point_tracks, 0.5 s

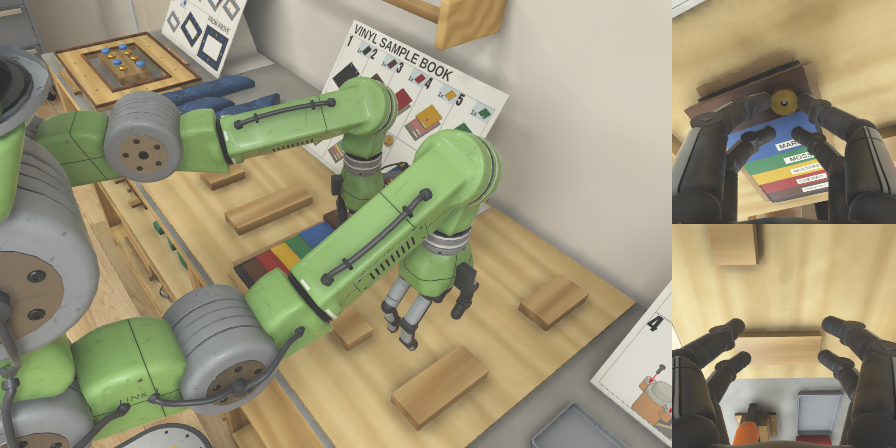R 125 130 707, -2 75 66, 80 -39 46, 71, tips 18 -43 147, 18 43 147, -18 43 146, -18 -43 146. L 38 21 895, -2 75 66, 25 65 -72, 21, tips 19 18 147, 18 -19 148, -18 -15 147, -18 15 147. Base. Camera 1447, 2 -75 -66
0: (437.9, 255.6, 0.628)
1: (400.9, 332.3, 0.687)
2: (447.6, 301.6, 0.728)
3: (0.018, -0.043, 0.147)
4: (0.018, 0.043, 0.147)
5: (-0.018, 0.043, 0.146)
6: (-0.018, -0.043, 0.146)
10: (360.2, 180.1, 0.816)
11: (359.8, 242.8, 0.880)
12: (353.3, 227.2, 0.910)
13: (0.019, 0.018, 0.147)
14: (0.018, -0.019, 0.148)
15: (-0.018, -0.015, 0.147)
16: (-0.018, 0.015, 0.147)
base: (0.000, 0.000, 0.000)

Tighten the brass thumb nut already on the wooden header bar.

0: (437.9, 255.4, 0.628)
1: (400.9, 332.2, 0.687)
2: (447.7, 301.5, 0.729)
4: (0.018, 0.044, 0.147)
10: (360.5, 176.0, 0.825)
11: (354.0, 234.3, 0.897)
12: (359.3, 226.7, 0.913)
13: (0.019, -0.006, 0.136)
14: (0.018, 0.012, 0.131)
15: (-0.018, 0.012, 0.133)
16: (-0.018, -0.012, 0.133)
